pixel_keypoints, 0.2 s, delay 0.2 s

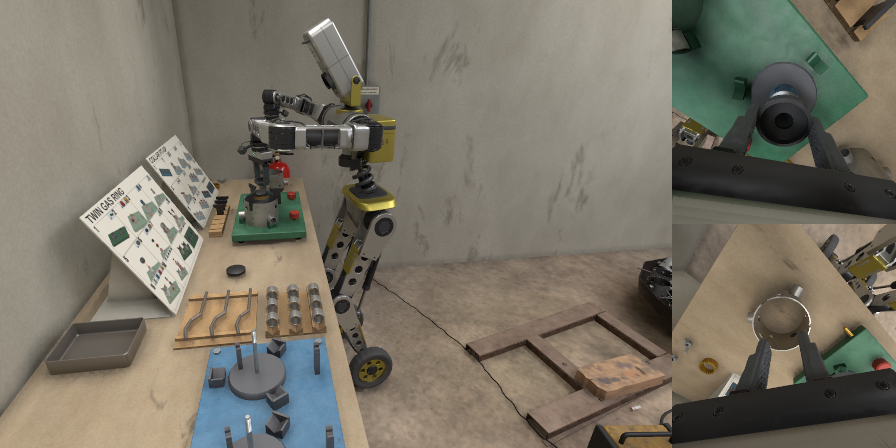R -283 -356 1739, -1 92 40, 90 18 -39, 33. L -291 -174 1511, 0 92 40, -62 -31 72, 57. Base. Camera 571, 1 -92 -40

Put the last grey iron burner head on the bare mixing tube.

R435341500 L423388500420429506432437494 B500500500
